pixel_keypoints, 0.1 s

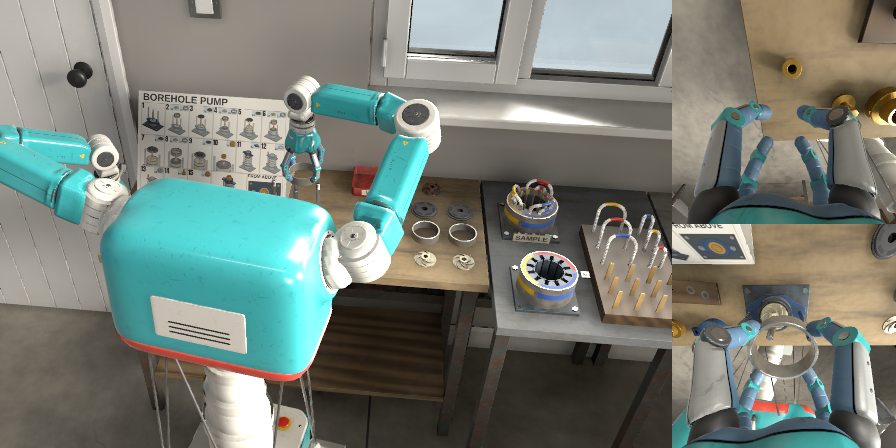R -81 -132 1749, -2 76 65, 63 51 -58, 66, tips 0 -41 123, 40 0 123, 0 39 122, -40 0 123. L -567 -8 1834, -2 77 64, 80 -38 47, 42, tips 0 28 123, 27 0 123, 0 -28 123, -27 0 123. Camera 1247, 2 -76 -65

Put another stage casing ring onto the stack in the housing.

R459382517451431514468452519t500530490i460500482m500460482r541500482 L273438500294486501270502499t500500499i500500500m500500500r500500500
